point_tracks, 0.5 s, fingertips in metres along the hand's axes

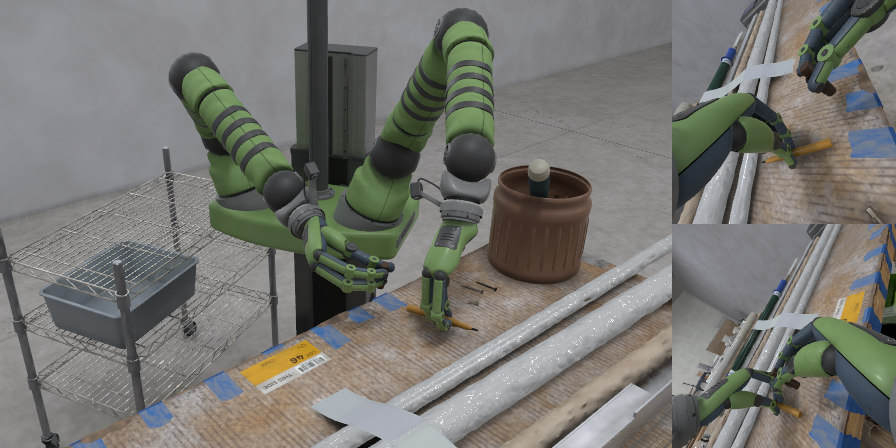R 72 71 1047, 90 36 -23, -41 55 -73, 10, tips 15 30 147, 22 55 144, 6 55 144. L 172 144 1061, 11 89 43, 45 -44 78, 9, tips 15 -28 146, 23 -50 144, 6 -54 144. Camera 1703, 0 -90 -44
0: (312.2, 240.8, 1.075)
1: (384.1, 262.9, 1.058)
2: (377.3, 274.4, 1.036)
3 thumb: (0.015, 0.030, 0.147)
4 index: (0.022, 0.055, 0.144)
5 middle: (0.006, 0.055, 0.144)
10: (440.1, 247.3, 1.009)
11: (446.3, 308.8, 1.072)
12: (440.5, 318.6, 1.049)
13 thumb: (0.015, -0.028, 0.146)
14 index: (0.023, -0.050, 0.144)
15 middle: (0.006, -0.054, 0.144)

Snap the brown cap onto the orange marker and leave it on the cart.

0: (312.2, 240.6, 1.076)
1: (383.0, 264.6, 1.055)
2: (378.5, 272.3, 1.040)
3 thumb: (0.016, 0.043, 0.146)
4 index: (0.021, 0.048, 0.141)
5 middle: (0.005, 0.048, 0.141)
10: (436.3, 230.7, 1.023)
11: (453.1, 299.9, 1.059)
12: (448.1, 305.2, 1.044)
13 thumb: (0.016, -0.041, 0.146)
14 index: (0.021, -0.043, 0.141)
15 middle: (0.006, -0.049, 0.141)
